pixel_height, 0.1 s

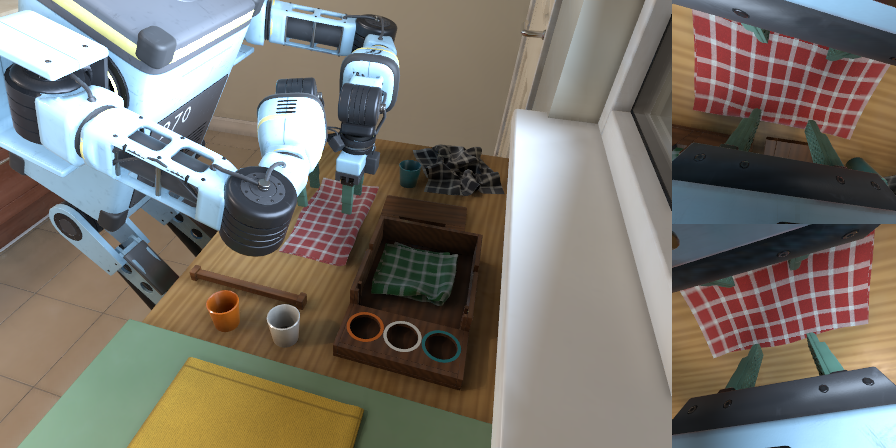R -61 547 803, 6 100 -2, -32 0 -95, 62. L 31 549 778, -5 100 1, 31 1 95, 62. Base. Camera 605, 0 62 78, 100 0 0

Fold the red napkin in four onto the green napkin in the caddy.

R310201031500499500500 L352208029500499500500 B500500500
